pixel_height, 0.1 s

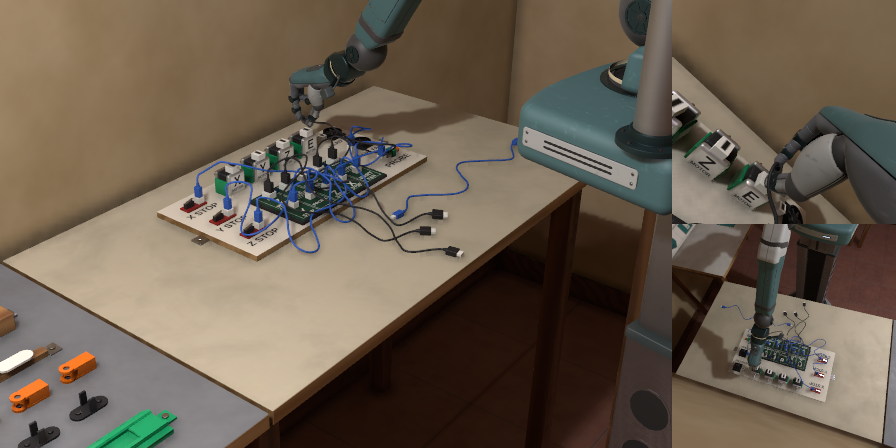R -68 769 1811, -13 97 22, -73 -24 64, 5, tips 15 32 125, 16 59 126, 6 45 65. Base. Camera 867, 0 49 87, 100 1 0

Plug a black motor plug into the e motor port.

R301119093500500500495t501507498i501493498m500500500 B500500500
